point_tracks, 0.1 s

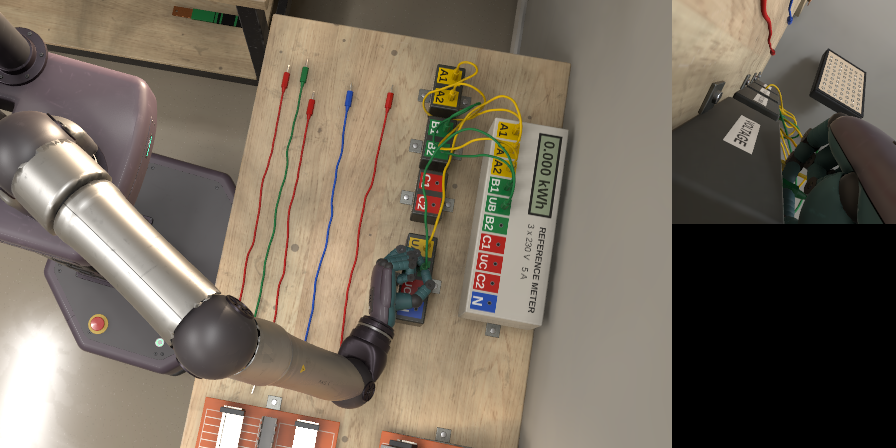R 153 64 1362, 89 -39 24, -43 -89 15, 0, tips 17 37 105, 19 56 107, 6 45 63, -10 43 56, -22 42 50. Base. Camera 1435, -2 -20 -98
0: (364.1, 293.2, 1.333)
1: (432.2, 268.2, 1.360)
2: (426.7, 257.1, 1.363)
3: (0.017, 0.037, 0.105)
4: (0.019, 0.056, 0.107)
5: (0.006, 0.045, 0.063)
6: (-0.010, 0.043, 0.056)
7: (-0.022, 0.042, 0.050)
base: (0.000, 0.000, 0.000)

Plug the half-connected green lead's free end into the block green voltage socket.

0: (363.0, 294.3, 1.347)
1: (430.4, 269.7, 1.375)
2: (424.9, 258.7, 1.378)
3: (0.022, 0.060, 0.090)
4: (0.025, 0.032, 0.087)
6: (-0.010, 0.044, 0.055)
7: (-0.021, 0.041, 0.051)
